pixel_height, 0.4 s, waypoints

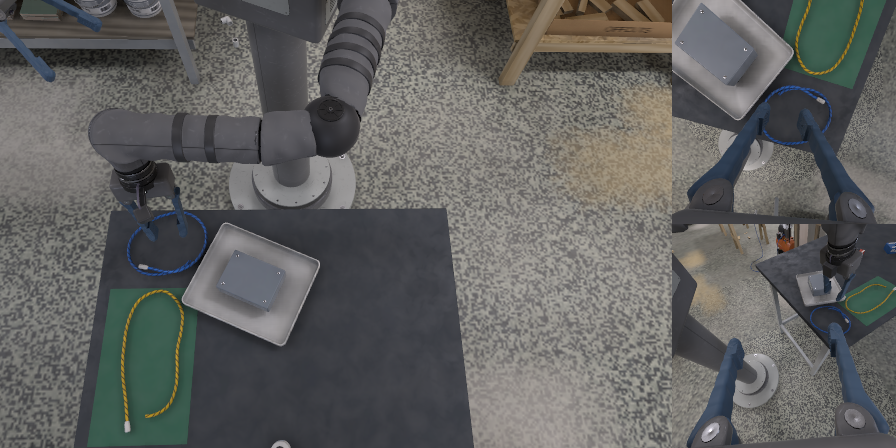R -467 739 634, 74 56 -38, -42 -5 -91, 124. L -302 909 338, 6 96 -27, -99 2 -15, 42. Camera 1035, 3 93 36, 100 -4 0

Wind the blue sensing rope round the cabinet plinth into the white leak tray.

R071047297500500500500 L144233081502488502500
